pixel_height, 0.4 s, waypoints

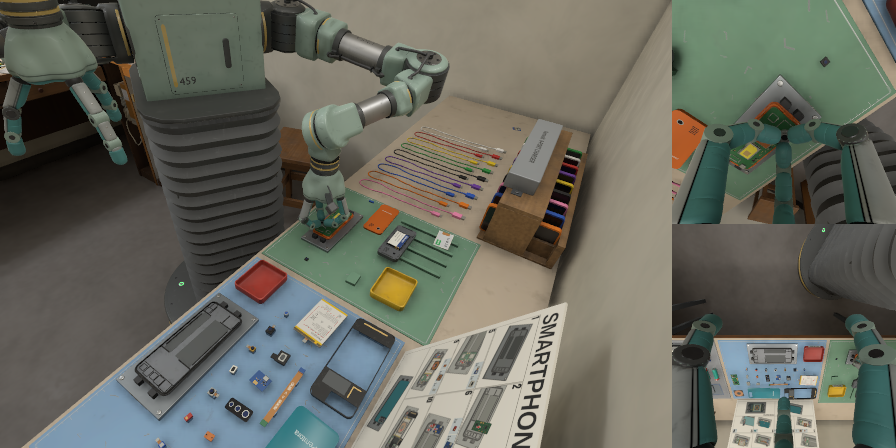R -352 270 485, 0 100 0, 89 0 45, 142, tips 0 -82 147, 71 41 147, -71 41 147. L 1 547 637, 0 100 0, -75 0 -66, 10, tips 0 13 133, 11 -6 132, -11 -7 133. Base. Camera 584, 4 65 76, 100 -6 0

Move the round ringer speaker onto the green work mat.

R084135314500500500500 L300235032500500500490t500494495i492505493m509506492 B500500500
